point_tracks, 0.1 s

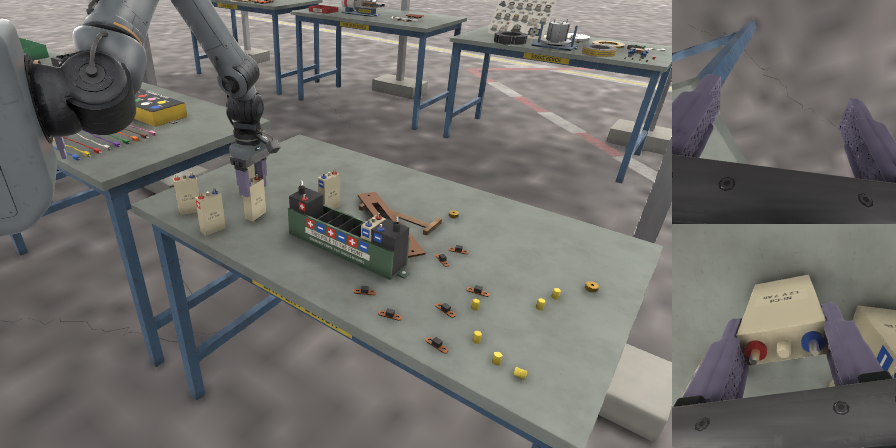R -213 -97 1245, -1 86 52, -50 45 -74, 58. L -771 -176 1268, -1 85 52, -91 21 -35, 94. Base. Camera 660, 1 -85 -52
0: (247.9, 141.0, 1.183)
1: (261.2, 179.4, 1.274)
2: (242.4, 191.1, 1.216)
10: (24.9, 110.7, 1.206)
11: (14.9, 159.0, 1.249)
12: (64.1, 152.1, 1.288)
base: (0.000, 0.000, 0.000)

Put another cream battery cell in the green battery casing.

0: (251.6, 128.3, 1.159)
1: (262.3, 168.7, 1.248)
2: (248.6, 179.4, 1.194)
10: (25.1, 110.6, 1.206)
11: (15.1, 158.8, 1.249)
12: (64.2, 152.0, 1.288)
